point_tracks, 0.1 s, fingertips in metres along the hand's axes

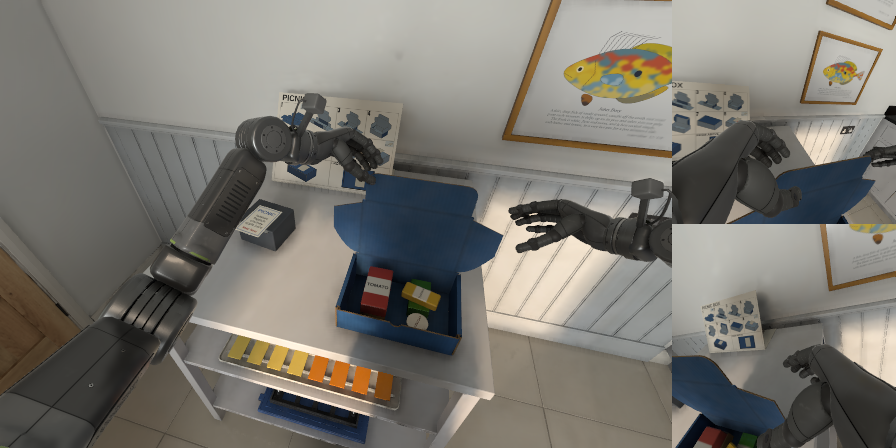R 355 9 614, -78 28 56, 29 -62 73, 93, tips 15 -6 124, 21 102 125, 4 103 125, -13 100 122, -28 92 108. L 71 -107 620, 76 56 33, -27 74 -62, 40, tips 15 -19 125, 21 -74 125, 4 -74 125, -12 -75 122, -28 -77 109. Base. Head 6 41. Camera 1491, 0 -76 -65
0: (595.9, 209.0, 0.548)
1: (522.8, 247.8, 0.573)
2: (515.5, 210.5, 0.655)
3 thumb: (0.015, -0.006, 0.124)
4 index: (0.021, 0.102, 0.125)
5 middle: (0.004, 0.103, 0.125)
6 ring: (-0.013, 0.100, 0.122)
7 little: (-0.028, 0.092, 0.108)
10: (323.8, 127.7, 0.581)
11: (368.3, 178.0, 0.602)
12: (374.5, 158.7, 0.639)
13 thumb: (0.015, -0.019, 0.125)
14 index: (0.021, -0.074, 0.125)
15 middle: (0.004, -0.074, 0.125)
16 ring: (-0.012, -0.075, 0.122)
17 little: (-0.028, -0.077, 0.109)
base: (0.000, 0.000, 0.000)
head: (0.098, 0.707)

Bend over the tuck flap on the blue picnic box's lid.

0: (577.4, 213.8, 0.562)
1: (506.2, 247.2, 0.596)
2: (502.2, 217.9, 0.662)
3 thumb: (0.015, 0.007, 0.124)
4 index: (0.021, 0.090, 0.125)
5 middle: (0.004, 0.091, 0.125)
6 ring: (-0.013, 0.089, 0.122)
7 little: (-0.028, 0.083, 0.109)
10: (335.4, 137.7, 0.591)
11: (378.9, 186.8, 0.611)
12: (384.3, 167.4, 0.648)
13 thumb: (0.015, -0.019, 0.124)
head: (0.095, 0.707)
